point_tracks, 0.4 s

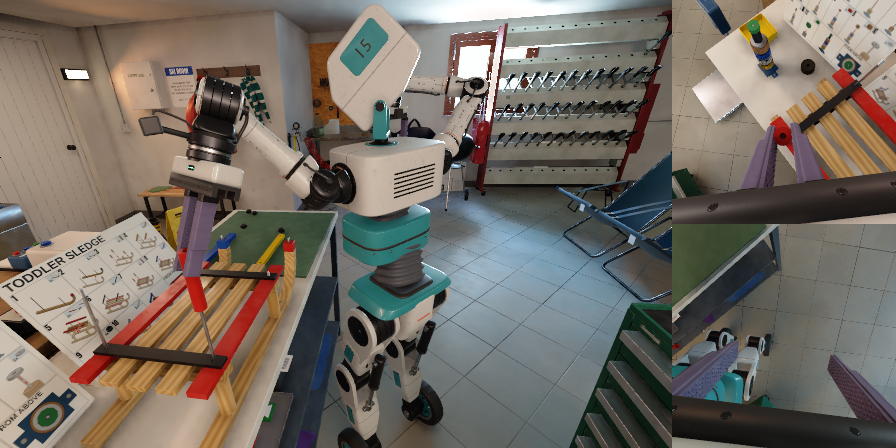R 235 -322 1299, 4 92 40, 81 -27 53, 128. L -233 66 481, -22 97 7, -77 -22 60, 20. Base. Camera 602, -4 -92 -40
0: (391.3, 117.5, 1.251)
1: (377.6, 149.7, 1.260)
2: (402.4, 144.9, 1.338)
10: (201.5, 190.2, 0.473)
11: (180.8, 261.1, 0.493)
12: (193.1, 268.8, 0.469)
base: (0.000, 0.000, 0.000)

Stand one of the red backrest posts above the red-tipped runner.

10: (205.9, 210.6, 0.486)
11: (188.7, 280.8, 0.501)
12: (194.8, 285.0, 0.489)
